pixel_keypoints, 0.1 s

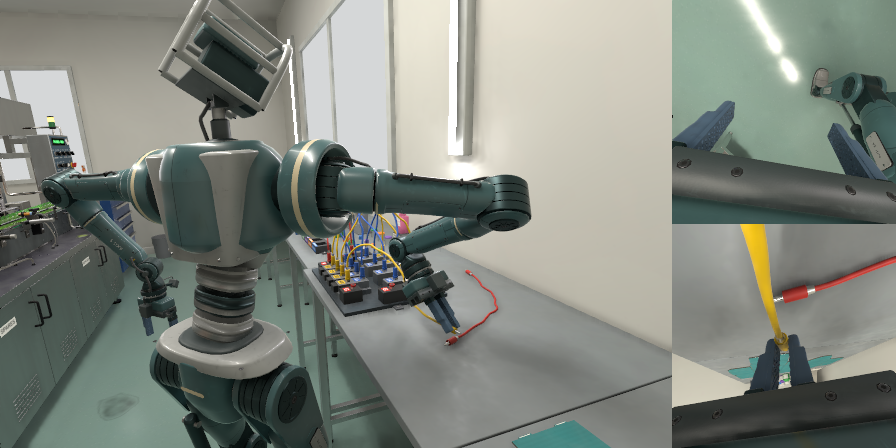R 258 229 819, 43 81 -40, 83 -17 54, 12. L -526 335 1100, 7 97 22, 88 4 -47, 110. Base. Camera 1332, -6 -97 -22

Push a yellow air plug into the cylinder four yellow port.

R588567520609639542614635534 B500500500
